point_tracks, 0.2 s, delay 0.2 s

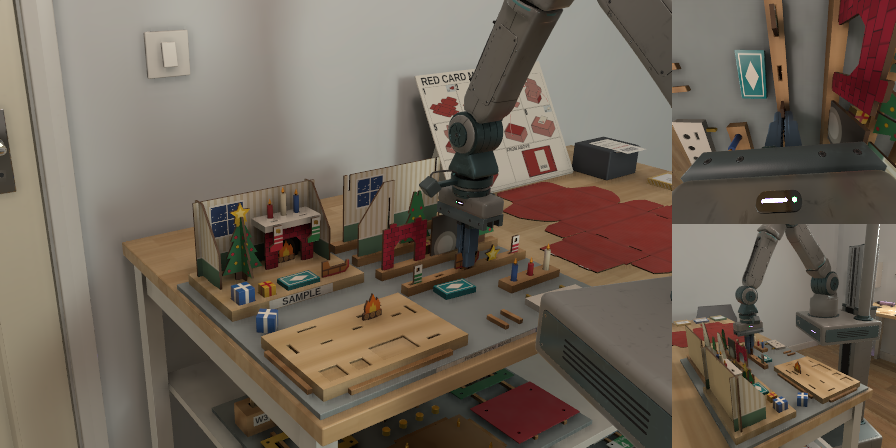R 224 59 1261, 0 93 36, -57 -30 77, 3. Camera 549, 1 -93 -36
0: (469.8, 191.4, 1.218)
1: (469.6, 259.4, 1.252)
2: (460.3, 255.0, 1.270)

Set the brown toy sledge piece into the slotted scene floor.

0: (469.0, 176.7, 1.181)
1: (467.7, 247.0, 1.217)
2: (459.1, 243.0, 1.232)
